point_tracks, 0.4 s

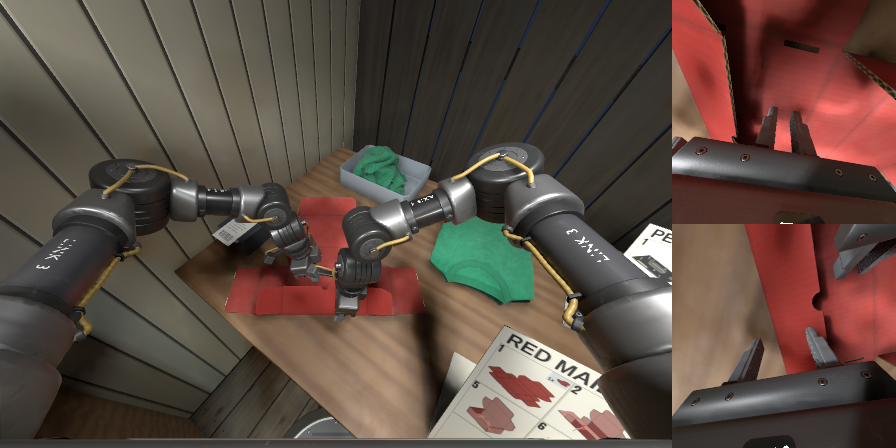R 8 211 654, -17 62 76, 3 -77 64, 60. L -62 148 743, 26 65 72, 3 -75 66, 19. Base. Head 0 48. Camera 664, 0 -68 -74
0: (347.9, 283.7, 0.562)
1: (337.8, 319.2, 0.629)
2: (338.4, 289.5, 0.679)
10: (299.7, 249.7, 0.657)
11: (314.7, 267.1, 0.756)
12: (313.6, 278.6, 0.730)
base: (0.000, 0.000, 0.000)
head: (0.000, 0.831)

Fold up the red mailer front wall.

0: (348.2, 285.0, 0.580)
1: (338.5, 321.6, 0.640)
2: (339.0, 292.8, 0.694)
10: (300.3, 251.6, 0.664)
11: (315.2, 269.1, 0.762)
12: (313.9, 280.8, 0.735)
base: (0.000, 0.000, 0.001)
